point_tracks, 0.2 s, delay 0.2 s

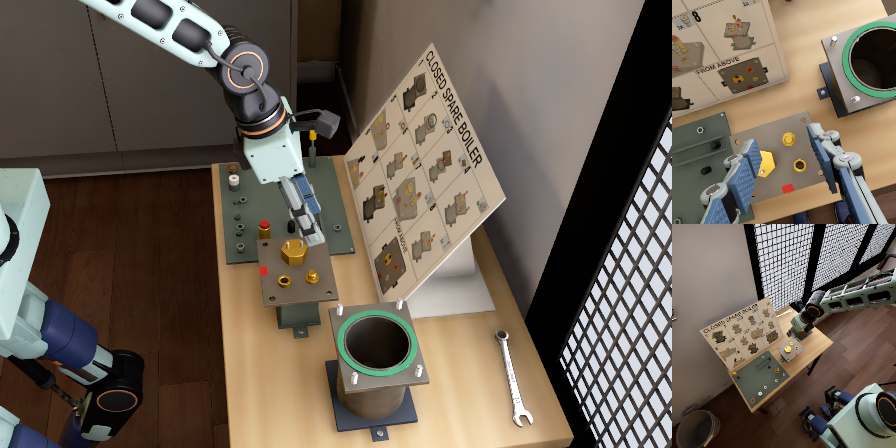R -37 -10 1049, 30 66 69, 10 70 -71, 52. Base. Camera 1735, 5 -71 -70
0: (280.2, 156.6, 0.966)
1: (307.3, 199.6, 1.075)
2: (311.0, 234.0, 1.024)
base: (0.000, 0.000, 0.000)

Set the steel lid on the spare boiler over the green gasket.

0: (260.3, 164.5, 1.033)
1: (285.8, 203.4, 1.143)
2: (291.0, 235.7, 1.093)
